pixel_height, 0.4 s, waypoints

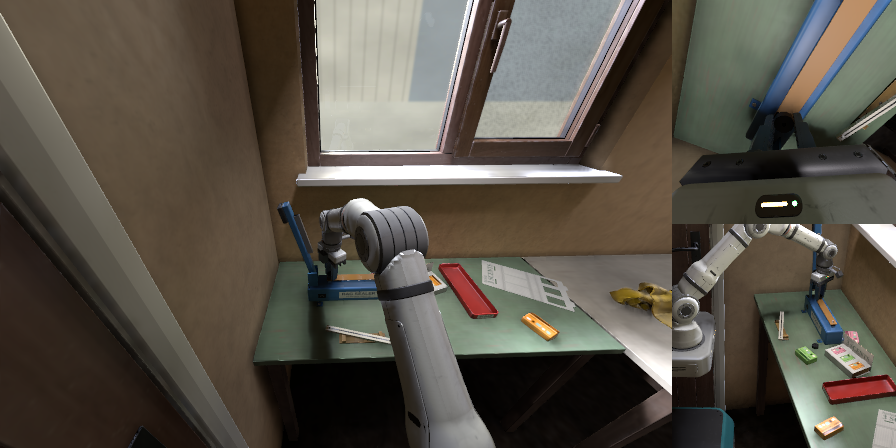R -18 583 618, -3 100 -2, 60 0 -80, 27. Camera 688, 0 51 86, 100 0 0

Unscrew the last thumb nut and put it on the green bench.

R330273108505402502496
